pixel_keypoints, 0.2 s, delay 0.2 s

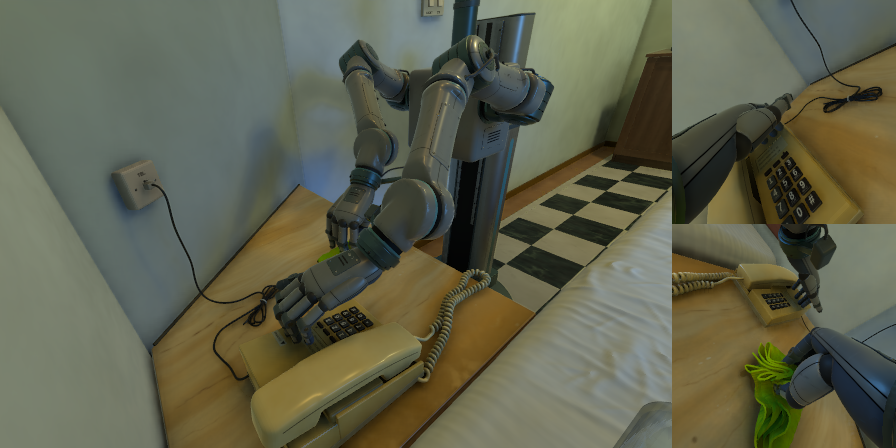R 38 57 628, -2 90 43, -52 35 -78, 6, tips 11 35 122, 21 56 121, 3 55 126, -12 48 120, -27 63 108. L -28 148 456, -17 89 42, 92 -1 39, 0, tips 65 -96 80, 23 -88 110, 5 -92 116, -14 -87 111, -33 -77 96. Camera 404, -9 -87 -49

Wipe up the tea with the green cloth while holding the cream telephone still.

R512472494513550491508557498t511543474i498477489m503479489r500499500l500500500 L492552507488649510475652510t499500500i500500500m500500502r500500500
